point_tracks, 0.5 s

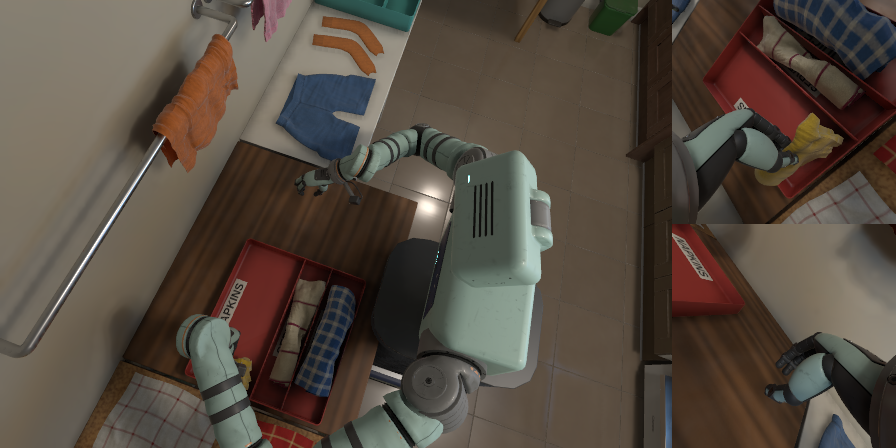R -74 -88 1036, -26 35 90, -96 -15 -22, 25, tips 13 20 104, 18 58 106, 3 58 106. L -247 303 839, -25 81 52, -20 48 -85, 0, tips 12 -31 105, 17 -43 105, 4 -43 106. Base. Camera 1024, 8 -37 -92
0: (317.7, 170.7, 0.927)
1: (316.3, 192.7, 1.040)
2: (300.3, 189.9, 1.031)
3: (0.013, 0.020, 0.104)
4: (0.018, 0.058, 0.106)
5: (0.003, 0.058, 0.106)
10: (230.5, 322.0, 0.776)
11: (222.9, 361.8, 0.831)
12: (227.0, 354.7, 0.848)
13: (0.012, -0.031, 0.105)
14: (0.017, -0.043, 0.105)
15: (0.004, -0.043, 0.106)
base: (0.000, 0.000, 0.000)

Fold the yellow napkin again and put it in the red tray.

0: (317.6, 170.7, 0.928)
1: (316.4, 192.7, 1.041)
2: (300.2, 189.9, 1.031)
10: (236.3, 311.8, 0.802)
11: (227.0, 353.6, 0.849)
12: (230.9, 347.1, 0.867)
13: (0.018, -0.069, 0.081)
14: (0.016, -0.019, 0.091)
15: (0.004, -0.029, 0.097)
